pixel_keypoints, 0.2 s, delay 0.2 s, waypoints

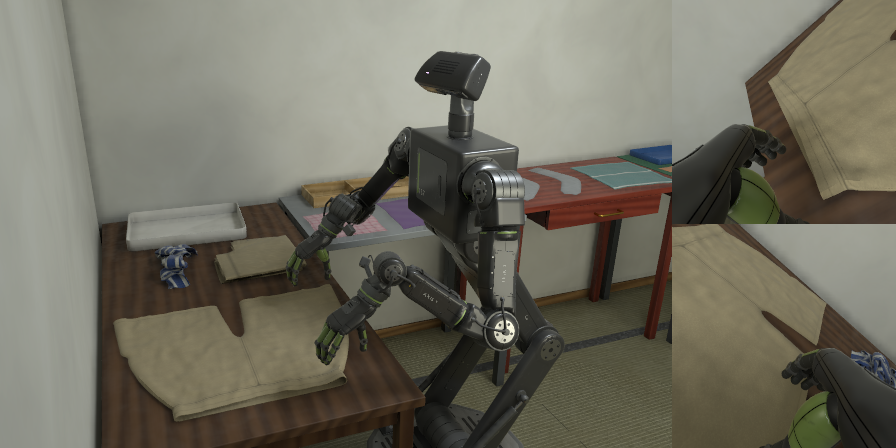R -71 155 1797, 1 93 37, -94 13 -30, 82, tips 15 -1 124, 21 95 126, 4 96 125, -12 95 122, -27 98 105. L 17 287 1433, 2 93 37, 94 -14 30, 82, tips 15 0 125, 21 -96 126, 4 -98 125, -12 -95 122, -28 -96 106. Base. Camera 899, -1 -93 -37

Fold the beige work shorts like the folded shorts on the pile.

R484527533499578531471586534t500506500i500497500m500497500r500494500l500492503 L504635523523696521485708524t500496500i500504500m500508500r500507500l501505503 B500500500
